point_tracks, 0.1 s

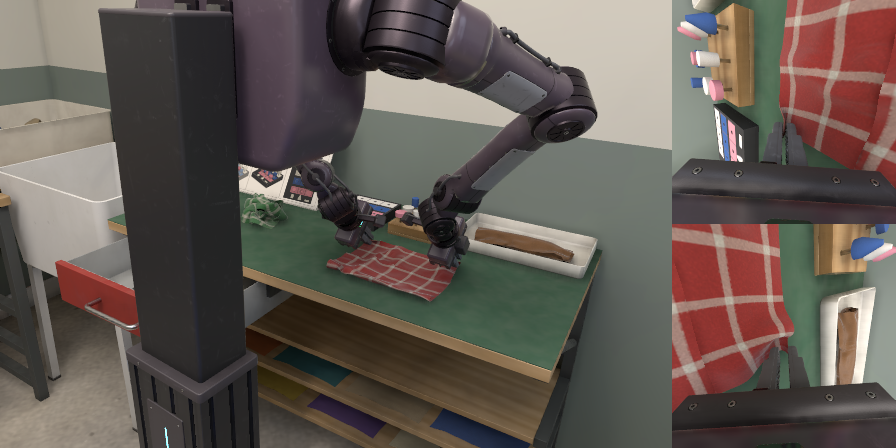R 280 83 1280, 36 47 81, 42 -85 31, 10. L 81 37 1401, 39 40 83, -39 89 -24, 4. Base. Camera 1404, 2 -92 -38
0: (444.2, 234.9, 1.183)
1: (451.8, 263.8, 1.275)
2: (456.4, 252.6, 1.285)
10: (349.4, 218.5, 1.302)
11: (364.9, 241.6, 1.398)
12: (368.4, 233.1, 1.404)
base: (0.000, 0.000, 0.000)

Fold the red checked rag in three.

0: (449.0, 223.8, 1.191)
1: (452.7, 260.6, 1.273)
2: (459.0, 247.1, 1.290)
10: (349.4, 217.7, 1.302)
11: (364.6, 241.5, 1.398)
12: (367.6, 234.6, 1.403)
